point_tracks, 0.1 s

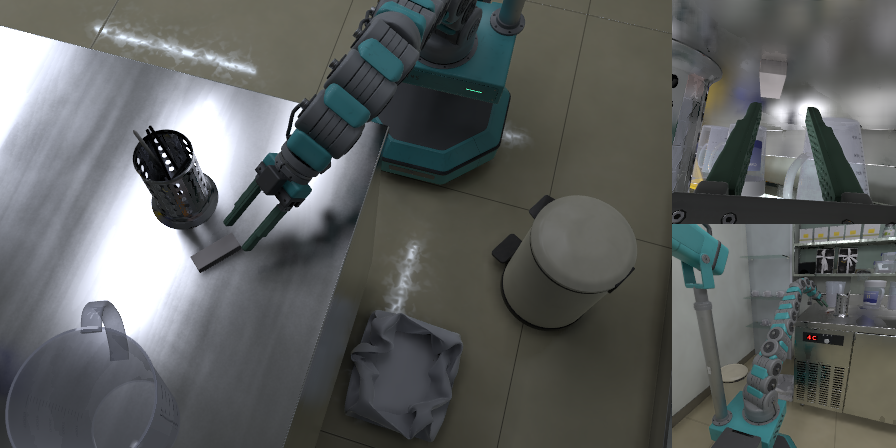R -153 12 1074, -62 68 40, 59 74 -33, 43. Camera 1848, -1 -40 -91
0: (283.6, 178.0, 1.026)
1: (229.0, 216.3, 1.085)
2: (250.4, 245.2, 1.064)

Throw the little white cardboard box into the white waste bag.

0: (270.3, 184.2, 1.038)
1: (216.7, 218.3, 1.101)
2: (237.7, 250.3, 1.078)
